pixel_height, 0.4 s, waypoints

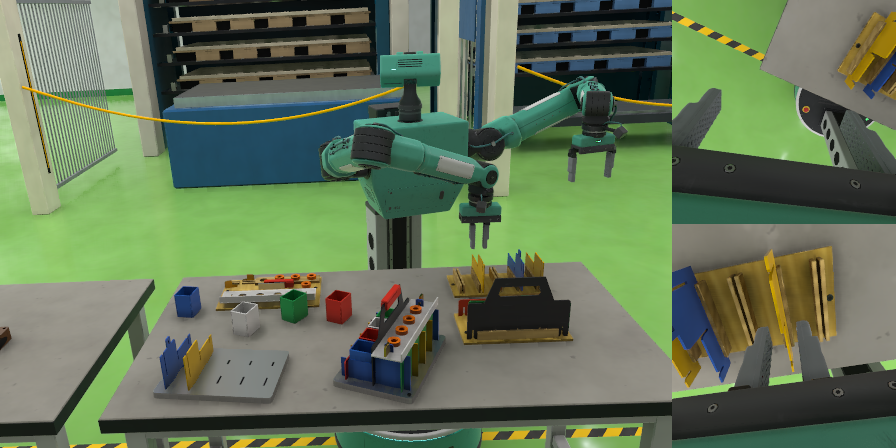R 381 669 1606, -1 100 -1, -100 -1 2, 24. L 722 504 1695, 0 100 0, -97 0 -25, 110. Base. Camera 815, -2 34 94, 100 5 0

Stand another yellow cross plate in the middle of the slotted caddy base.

R478260092501499499500 L589174311500500500500 B500500500
